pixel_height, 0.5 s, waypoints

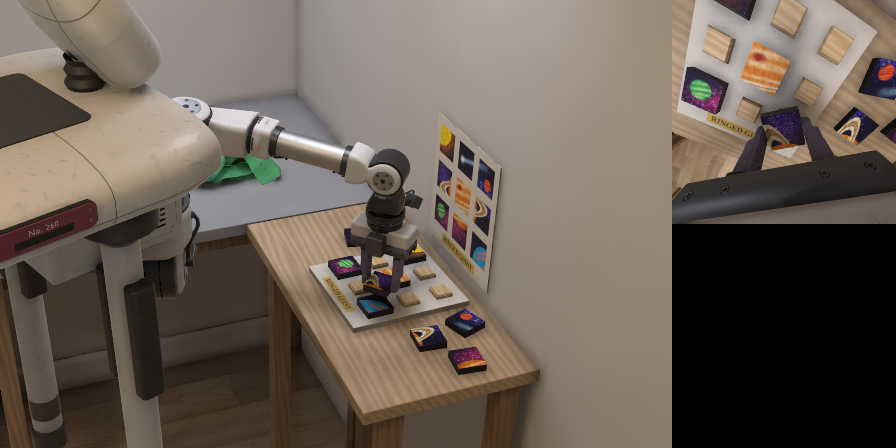R 103 1063 1586, -1 100 0, 89 1 -45, 47. Camera 1126, 1 51 86, 100 -2 0

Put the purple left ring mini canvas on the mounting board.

R378248056502412499498
